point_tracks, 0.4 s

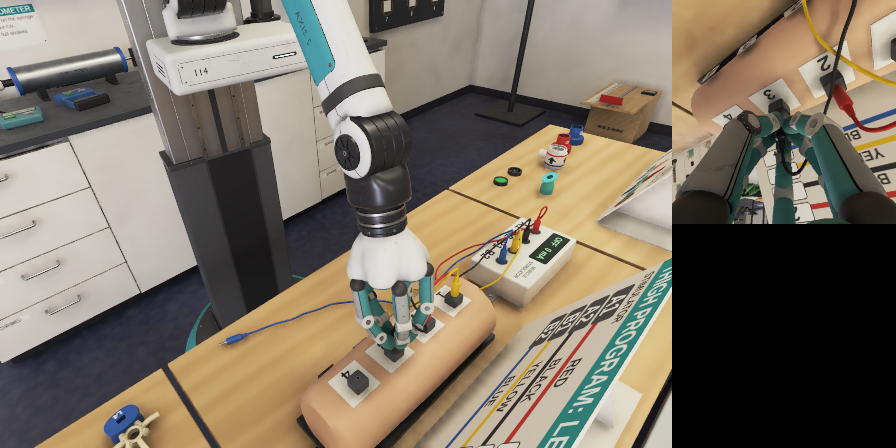R 82 144 540, 16 93 33, 68 13 -72, 9, tips 0 -14 149, 9 -2 145, 6 10 148, -7 10 149, -15 -2 149. Base. Camera 581, -6 -81 -58
0: (385.2, 249.1, 0.501)
1: (387.7, 327.1, 0.551)
2: (405.0, 334.2, 0.530)
3: (0.000, -0.014, 0.149)
4: (0.009, -0.002, 0.145)
5: (0.006, 0.010, 0.148)
6: (-0.007, 0.010, 0.149)
7: (-0.015, -0.002, 0.149)
base: (0.000, 0.000, 0.000)

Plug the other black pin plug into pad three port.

0: (384.2, 253.3, 0.504)
1: (389.4, 331.7, 0.550)
2: (401.2, 336.6, 0.536)
3: (0.000, -0.006, 0.145)
4: (0.004, -0.002, 0.143)
5: (0.003, 0.005, 0.145)
6: (-0.004, 0.004, 0.145)
7: (-0.008, -0.003, 0.146)
